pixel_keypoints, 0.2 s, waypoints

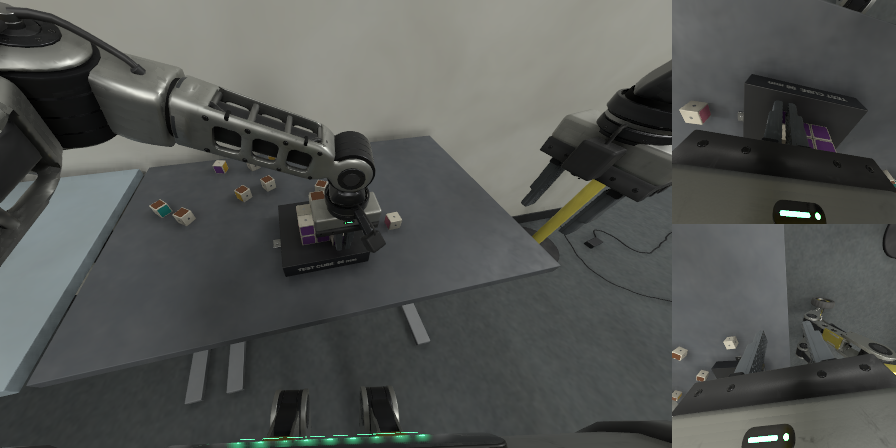R 315 -19 328, 0 66 75, 37 70 -61, 51. L 14 40 466, -2 58 81, -98 16 -14, 7. Base. Head -2 49. Camera 1245, 0 -66 -75

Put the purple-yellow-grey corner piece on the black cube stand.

L508465516497524512512520514 B500500500
